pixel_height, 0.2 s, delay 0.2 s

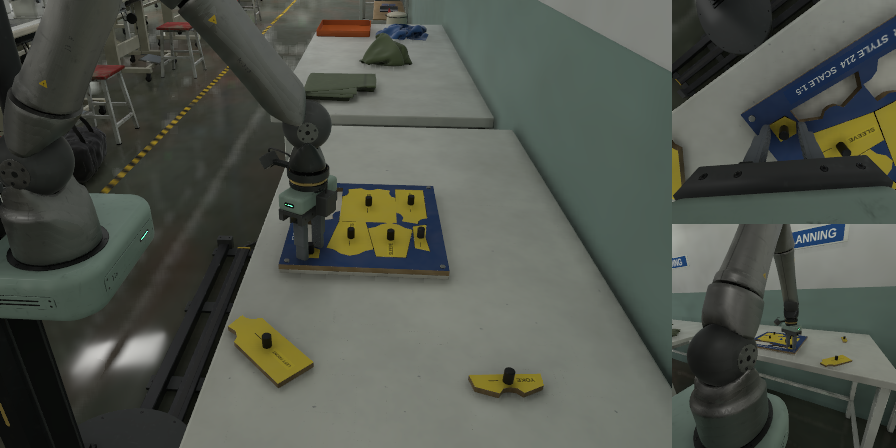R -46 509 820, 0 100 0, 52 0 86, 38. Base. Camera 541, 0 49 87, 100 0 0

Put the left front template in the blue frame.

R308236053 B500500500
